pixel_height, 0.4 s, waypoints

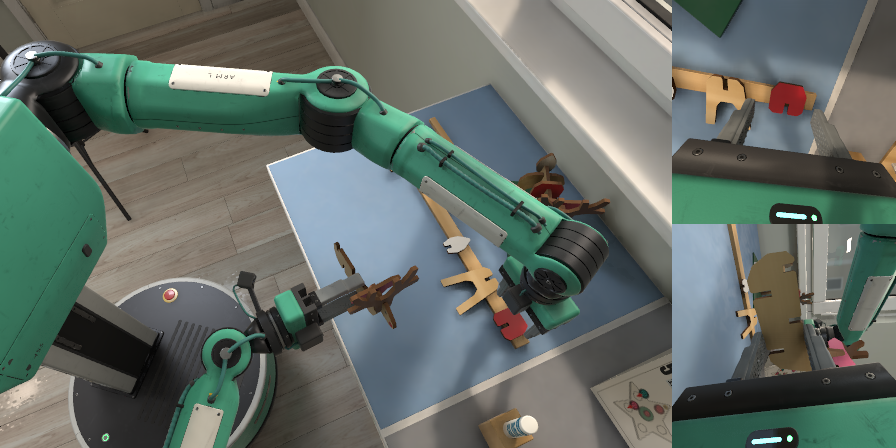R -8 670 245, 88 8 47, 3 -99 11, 45. L 256 734 228, 1 100 -1, 40 -1 -92, 67. Base. Camera 798, -5 88 48, 100 6 0

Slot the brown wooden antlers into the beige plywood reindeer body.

R347288126548486533490 L516314049500501499500 B500501499
